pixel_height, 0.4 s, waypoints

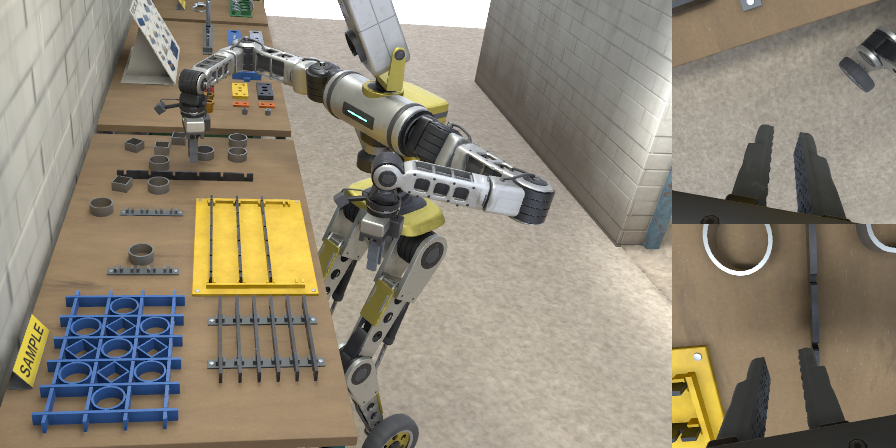R -303 883 1805, 1 100 0, -28 0 96, 24. L 161 823 1263, 0 100 0, 37 0 93, 18. Base. Camera 975, 5 51 86, 100 -10 0

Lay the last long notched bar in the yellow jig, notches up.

R185149091500516500500 L373260151
